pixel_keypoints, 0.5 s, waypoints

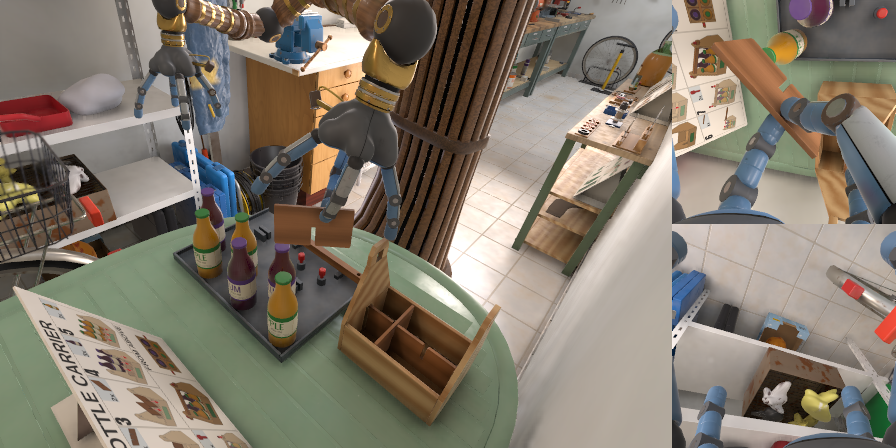R -458 -329 1090, -12 84 53, -88 15 -44, 195, tips 0 -110 179, 109 0 179, 0 109 179, -109 0 179. L -14 -23 611, -37 82 43, -2 -47 88, 0, tips 0 10 178, 116 0 177, 0 -10 178, -116 0 177. Base. Camera 1384, 10 -79 -60

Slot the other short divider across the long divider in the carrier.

R340267500 L569447482538543474545555469t500482488i500500500m500528480r499500499 B500500500
